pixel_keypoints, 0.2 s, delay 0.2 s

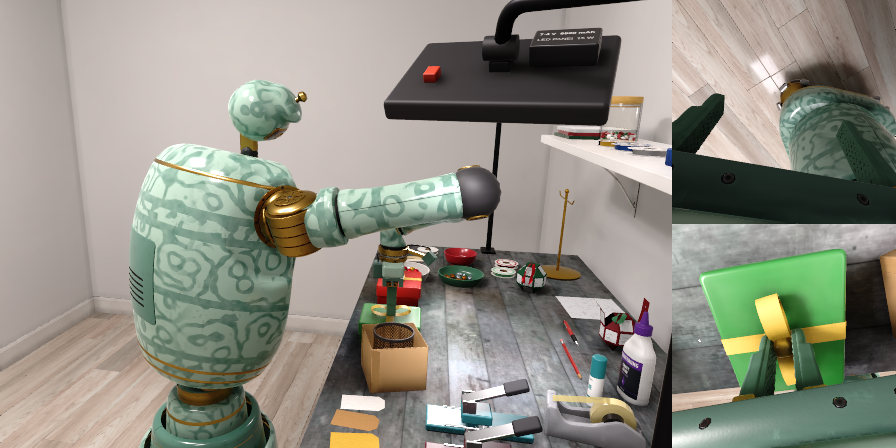R 129 198 1188, -1 97 23, -10 23 -97, 17. L -213 298 1538, -2 97 24, 56 21 -80, 110. Camera 1307, 1 -97 -24

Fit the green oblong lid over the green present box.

R556551499554616511554633488 L429589500
